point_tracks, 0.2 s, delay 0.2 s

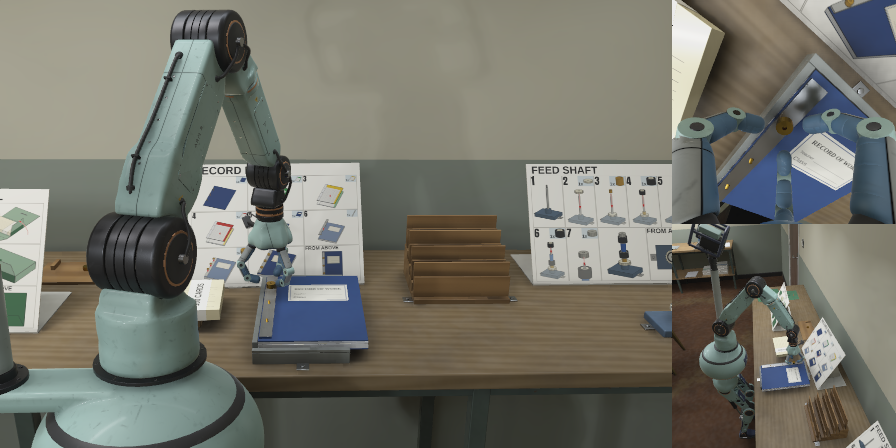R -143 127 1464, -1 94 34, 98 -5 17, 46, tips 0 -32 133, 27 15 132, -26 15 132. Base. Camera 683, 1 -94 -34
0: (269.1, 229.6, 1.423)
1: (255.3, 281.4, 1.458)
2: (285.2, 279.5, 1.470)
3: (0.000, -0.032, 0.133)
4: (0.027, 0.015, 0.132)
5: (-0.026, 0.015, 0.132)
base: (0.000, 0.000, 0.000)

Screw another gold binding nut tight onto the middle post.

0: (268.9, 228.4, 1.423)
1: (261.3, 284.9, 1.437)
2: (278.3, 274.1, 1.491)
